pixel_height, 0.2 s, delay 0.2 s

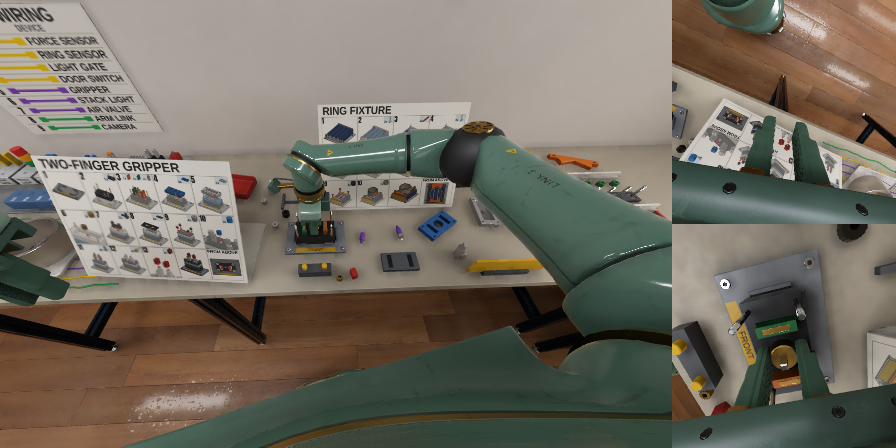R -59 492 369, 0 100 0, -4 0 100, 25. L -347 255 96, 0 100 0, -97 0 -24, 19. Base. Camera 549, 0 80 61, 100 0 0

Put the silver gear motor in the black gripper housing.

R313225058500500500515 L038290294 B500500500
